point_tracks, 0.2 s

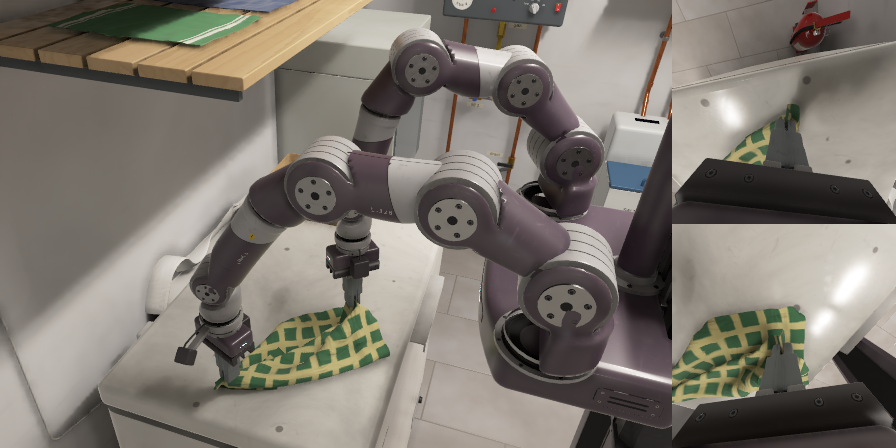R 33 150 1129, 1 87 50, 93 -18 31, 3. L -189 262 986, -2 80 60, -76 -41 51, 2. Base. Camera 812, 2 -84 -54
0: (351.6, 246.7, 1.070)
1: (346.1, 298.0, 1.126)
2: (356.4, 295.5, 1.133)
10: (221.8, 323.9, 0.914)
11: (224.4, 367.1, 0.992)
12: (232.7, 373.9, 0.981)
base: (0.000, 0.000, 0.000)

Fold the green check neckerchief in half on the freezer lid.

0: (349.5, 251.2, 1.093)
1: (344.3, 300.7, 1.150)
2: (353.3, 298.5, 1.156)
10: (221.8, 324.0, 0.914)
11: (224.8, 367.6, 0.991)
12: (232.3, 373.7, 0.981)
